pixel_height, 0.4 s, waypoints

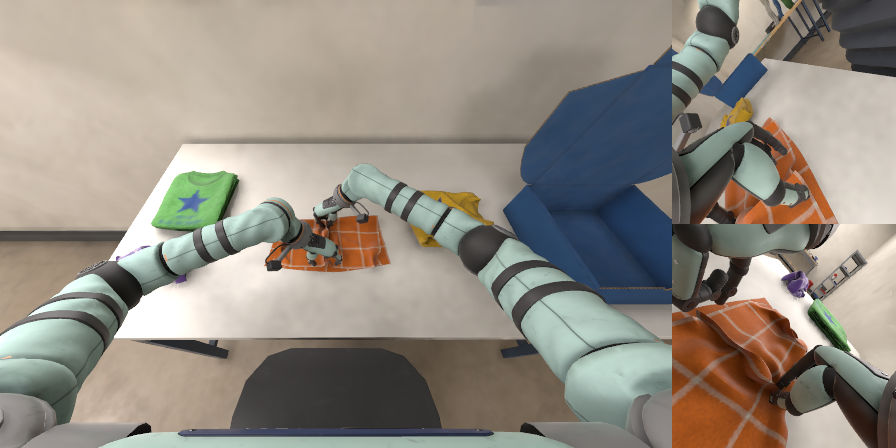R -30 553 384, 0 100 0, -100 0 4, 0, tips 12 32 104, 14 44 105, 6 38 53. L -27 536 255, 2 100 0, -100 2 -3, 30, tips 13 -10 104, 13 -68 105, 6 -37 63. Base. Head 0 48. Camera 565, 0 82 58, 100 0 0

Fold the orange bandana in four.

R325225010500500500501t502520492i503481490m500500500 L325266017500507500501t500500500i500500500m500501499 B500500500
